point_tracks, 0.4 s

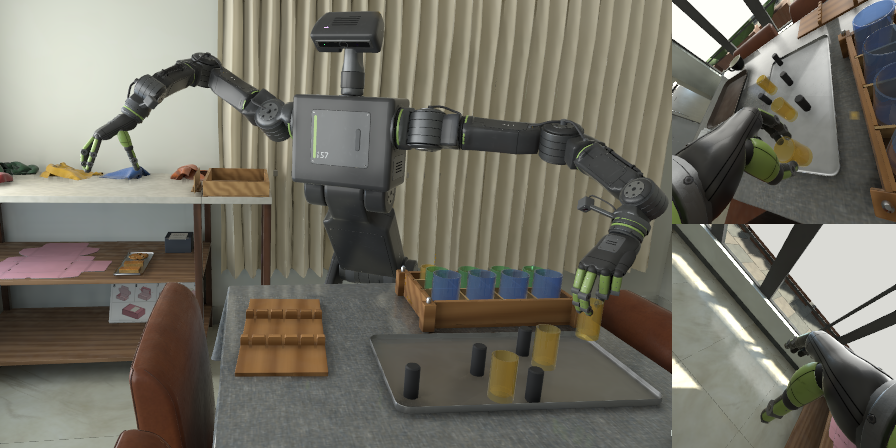R -575 -147 1397, -4 97 24, -87 8 -49, 96, tips 15 -12 123, 21 106 124, 4 106 125, -13 107 122, -28 104 102. L 479 151 1019, -3 97 23, 81 -11 58, 33, tips 15 -21 124, 24 -69 126, 6 -69 125, -10 -40 60, -21 -40 54. Base. Camera 1219, 4 -97 -24
0: (108.7, 118.6, 1.369)
1: (135.0, 165.4, 1.425)
2: (86.7, 166.7, 1.369)
3: (0.015, -0.012, 0.123)
4: (0.021, 0.106, 0.124)
5: (0.004, 0.106, 0.125)
6: (-0.013, 0.107, 0.122)
7: (-0.028, 0.104, 0.102)
10: (599.9, 242.1, 0.990)
11: (597.8, 300.9, 1.034)
12: (582.7, 306.6, 1.003)
13: (0.015, -0.021, 0.124)
14: (0.024, -0.069, 0.126)
15: (0.006, -0.069, 0.125)
16: (-0.010, -0.040, 0.060)
17: (-0.021, -0.040, 0.054)
base: (0.000, 0.000, 0.000)

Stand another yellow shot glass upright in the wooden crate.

0: (108.6, 118.7, 1.369)
1: (134.9, 165.4, 1.425)
2: (86.6, 166.8, 1.369)
10: (591.8, 198.7, 1.015)
11: (589.9, 259.2, 1.051)
12: (574.3, 260.6, 1.037)
13: (0.017, -0.039, 0.120)
14: (0.023, -0.059, 0.124)
15: (0.006, -0.061, 0.122)
16: (-0.010, -0.041, 0.057)
17: (-0.021, -0.041, 0.053)
